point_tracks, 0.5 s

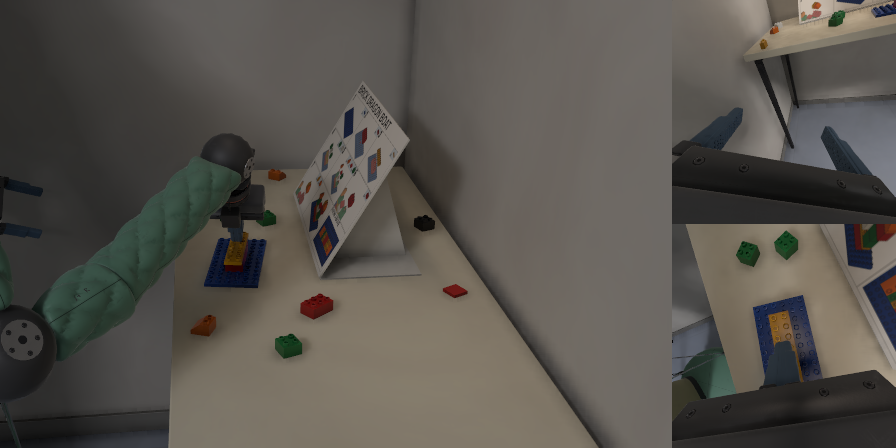R -184 18 1527, -2 60 80, 100 3 1, 0. L -645 -26 1766, 83 21 52, 21 75 -62, 110. Base. Camera 1471, 3 -92 -40
0: (230.6, 192.2, 1.431)
1: (230.3, 232.6, 1.527)
2: (241.1, 232.9, 1.527)
10: (-24.2, 198.5, 1.704)
11: (34.1, 233.9, 1.726)
12: (35.3, 188.8, 1.807)
base: (0.000, 0.000, 0.000)

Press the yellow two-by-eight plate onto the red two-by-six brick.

0: (230.8, 196.1, 1.434)
1: (230.4, 236.1, 1.530)
2: (241.2, 236.5, 1.530)
10: (-24.3, 198.5, 1.704)
11: (34.1, 233.9, 1.726)
12: (35.3, 188.8, 1.807)
